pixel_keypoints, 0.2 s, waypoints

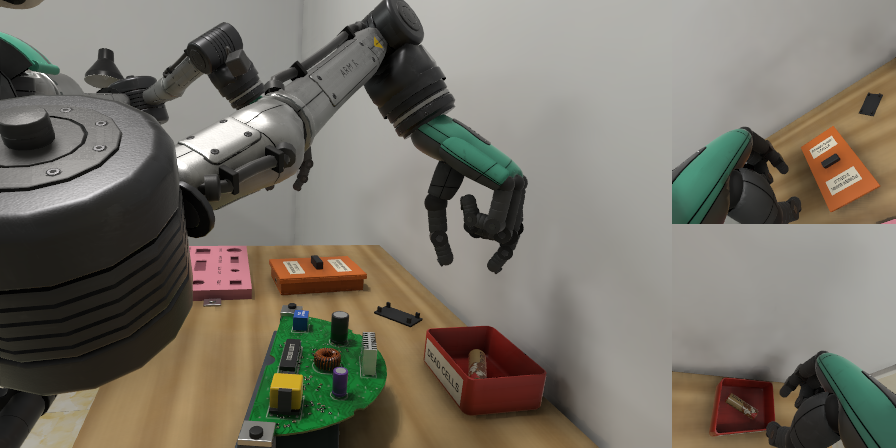R 132 31 455, -6 97 22, 96 12 -26, 18, tips 15 24 124, 15 71 125, 6 43 74, -10 40 66, -21 39 59. L -84 -67 742, -6 97 23, -94 2 -34, 17, tips 14 -25 124, 15 -70 125, 7 -44 74, -10 -40 66, -21 -39 59. Base. Camera 1071, 6 -97 -23

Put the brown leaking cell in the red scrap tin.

R646350497613533496647540498t500500500i500500500m500500500r500500500l501500500 L449322500435437499460437501t500500500i500500500m500500500r500500500l500500500
